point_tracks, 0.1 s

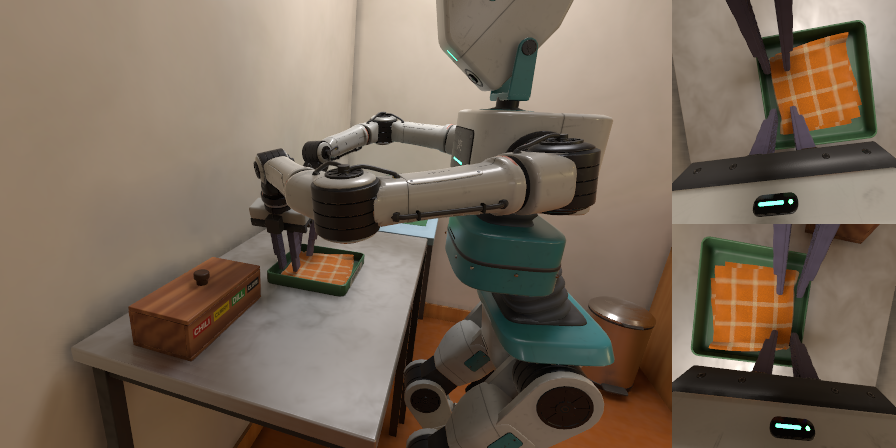R -85 69 958, -13 99 1, -95 -13 27, 24. L -112 95 873, 5 81 58, 95 13 -27, 24. Base. Camera 396, 4 -95 -31
0: (308.8, 204.2, 0.956)
1: (310.5, 250.7, 0.952)
2: (294.9, 248.2, 0.963)
10: (281.7, 221.9, 0.803)
11: (297.0, 264.3, 0.867)
12: (280.1, 261.3, 0.879)
base: (0.000, 0.000, 0.000)

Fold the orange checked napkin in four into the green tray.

0: (308.8, 202.1, 0.954)
1: (310.6, 248.8, 0.950)
2: (295.0, 246.2, 0.962)
10: (281.6, 219.7, 0.802)
11: (297.0, 262.4, 0.865)
12: (280.0, 259.4, 0.877)
